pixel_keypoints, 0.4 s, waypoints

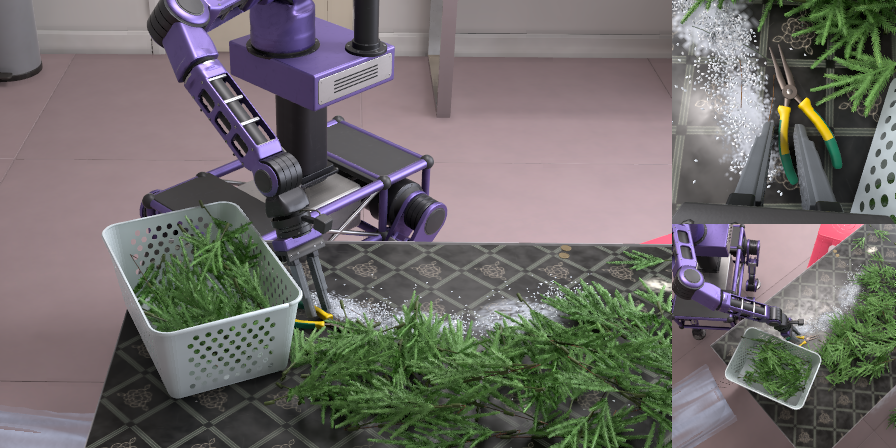R -32 145 1902, 28 94 19, -76 34 -56, 22. Camera 1118, 0 -86 -51

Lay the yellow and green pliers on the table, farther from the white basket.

R462527501490616500472630500
